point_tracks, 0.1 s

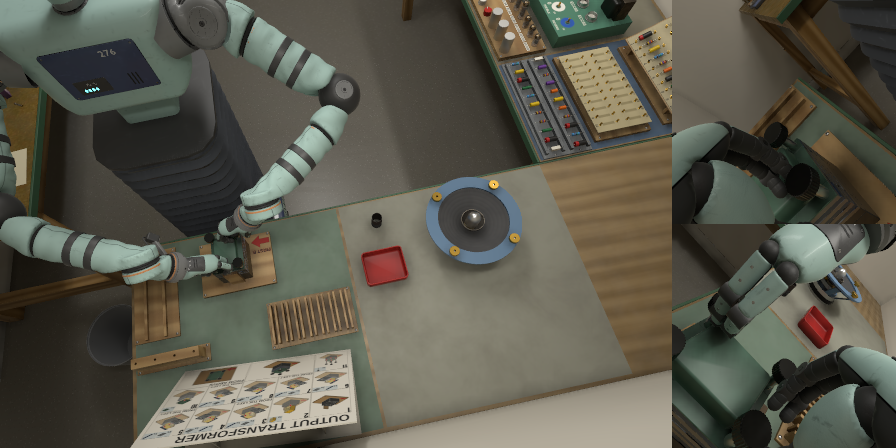R -290 114 1014, 7 37 93, 98 -21 1, 28, tips 11 18 105, 19 58 105, 5 59 105. L -243 29 1045, 6 38 93, 98 -21 2, 30, tips 11 -19 104, 19 -65 106, 5 -60 105. Base. Camera 1097, -7 -37 -93
0: (196.8, 255.4, 0.903)
1: (205.6, 272.1, 1.014)
2: (225.0, 268.0, 1.014)
3: (0.011, 0.018, 0.105)
4: (0.019, 0.058, 0.105)
5: (0.005, 0.059, 0.105)
10: (223.0, 215.9, 0.934)
11: (247.7, 232.6, 1.046)
12: (227.9, 236.8, 1.045)
13: (0.011, -0.019, 0.104)
14: (0.019, -0.065, 0.106)
15: (0.005, -0.060, 0.105)
base: (0.000, 0.000, 0.000)

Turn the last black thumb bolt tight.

0: (195.6, 245.4, 0.911)
1: (204.4, 263.2, 1.022)
2: (223.8, 259.1, 1.022)
3: (0.013, 0.019, 0.105)
4: (0.020, 0.060, 0.105)
10: (221.8, 206.3, 0.944)
11: (246.0, 223.9, 1.055)
12: (227.5, 227.8, 1.054)
13: (0.013, -0.019, 0.104)
14: (0.020, -0.059, 0.105)
15: (0.005, -0.059, 0.105)
